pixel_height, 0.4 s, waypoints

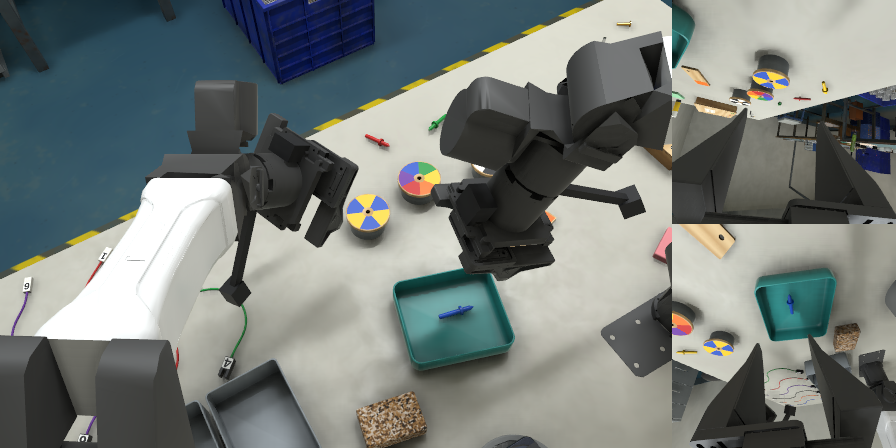R 137 590 327, -35 93 -7, 26 3 -96, 50. L -71 603 407, 48 69 54, -75 1 66, 75. Camera 710, -6 84 53, 100 7 0

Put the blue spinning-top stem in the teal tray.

done
